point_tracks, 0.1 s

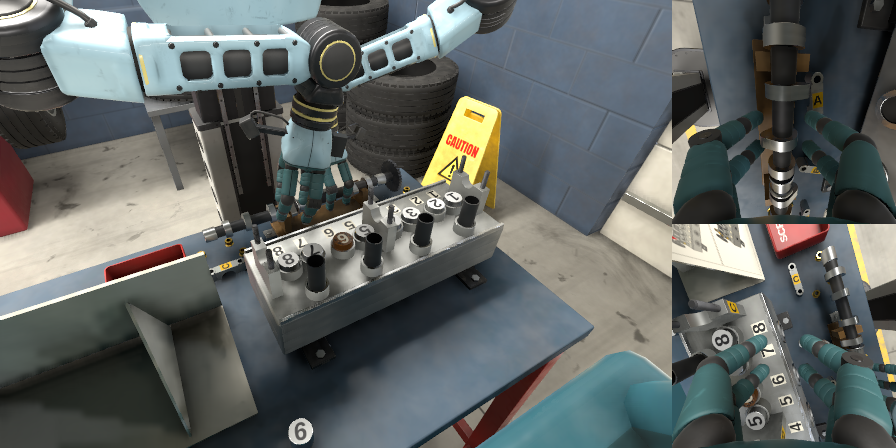R -65 -30 567, -24 79 56, -16 -60 78, 33, tips 19 -25 131, 19 24 131, -19 24 131, -19 -25 131. L -11 -57 760, 10 85 51, 47 41 -78, 42, tips 19 29 131, 19 -29 131, -19 -29 131, -19 29 131. Base. Camera 509, 0 -75 -66
0: (308.5, 130.3, 0.500)
1: (293.8, 213.6, 0.546)
2: (291.2, 194.1, 0.588)
3: (0.019, -0.025, 0.131)
4: (0.019, 0.024, 0.131)
5: (-0.019, 0.024, 0.131)
6: (-0.019, -0.025, 0.131)
10: (322.7, 138.3, 0.700)
11: (337.0, 200.5, 0.736)
12: (323.0, 190.0, 0.785)
13: (0.019, 0.029, 0.131)
14: (0.019, -0.029, 0.131)
15: (-0.019, -0.029, 0.131)
16: (-0.019, 0.029, 0.131)
base: (0.000, 0.000, 0.000)

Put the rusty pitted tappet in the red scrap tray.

0: (358.9, 143.5, 0.458)
1: (324.5, 225.4, 0.512)
2: (325.5, 201.7, 0.552)
4: (0.019, 0.025, 0.131)
5: (-0.019, 0.025, 0.131)
6: (-0.019, -0.025, 0.132)
10: (322.6, 138.2, 0.700)
11: (336.9, 200.5, 0.736)
12: (322.9, 190.0, 0.785)
15: (-0.019, -0.030, 0.131)
